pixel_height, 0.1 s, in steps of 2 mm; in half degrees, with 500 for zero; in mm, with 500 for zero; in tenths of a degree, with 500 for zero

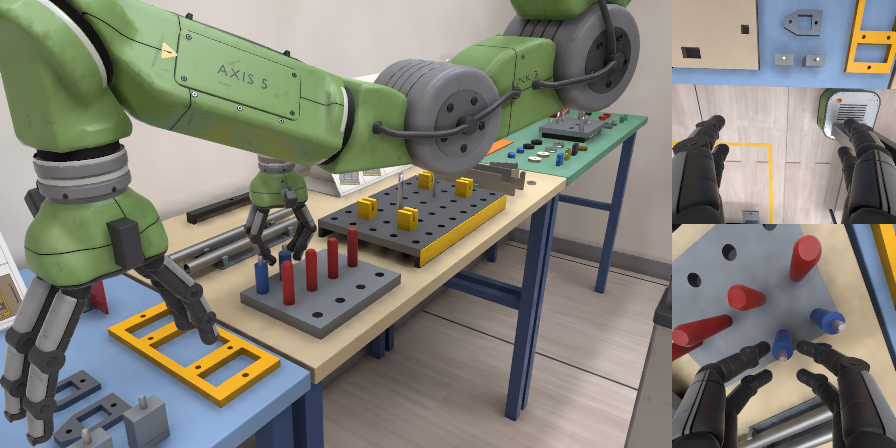R -99 398 850, 0 100 0, -93 0 -37, 28, tips 18 -22 146, 18 22 146, -18 22 146, -18 -22 146. L -178 270 364, 0 100 0, 63 0 78, 126, tips 18 74 147, 18 -74 147, -18 -74 147, -18 74 147. Base. Camera 1322, 0 38 93, 100 1 0

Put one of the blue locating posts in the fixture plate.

R281251462500500500495t500504500i500497500m500497500r500503500 L121363526500500500500 B500500500
